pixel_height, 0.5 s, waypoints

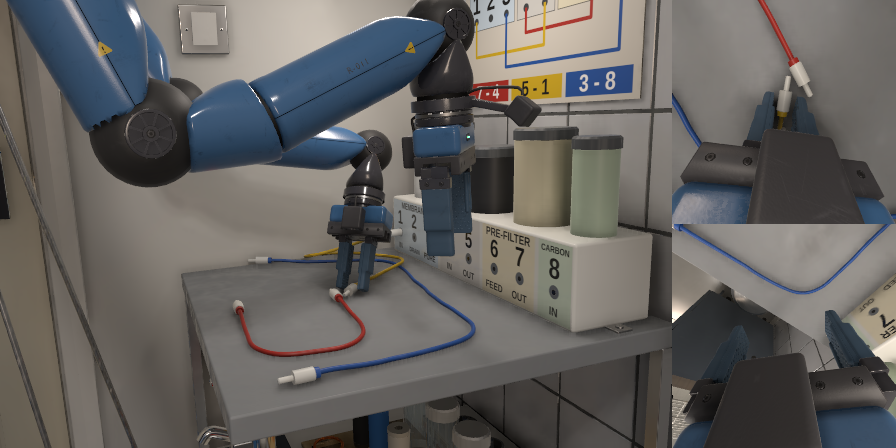R 126 135 641, 6 100 2, 39 -4 92, 94. L 16 260 881, -17 90 -40, -92 -1 38, 25. Camera 277, -1 18 98, 100 4 0

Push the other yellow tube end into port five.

R450232142 L353269037500490500475
